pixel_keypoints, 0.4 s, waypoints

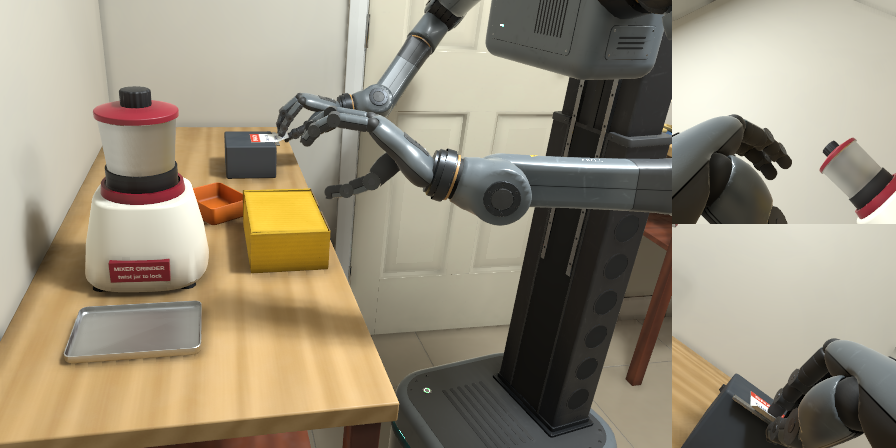R -113 -207 1331, -73 67 15, -66 -62 -43, 0, tips 17 37 125, 24 54 125, 6 54 126, -13 53 121. L -14 -79 758, -93 31 21, 36 91 23, 60, tips 17 -9 124, 27 -85 125, 6 -85 125, -16 -85 121. Base. Camera 462, 5 -91 -42

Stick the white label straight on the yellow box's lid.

R485301497452363498443351496t501511495i499492497m500496497r500496499 L575360500499453501476363499t500500500i500500500m500500500r500500500 B500500500
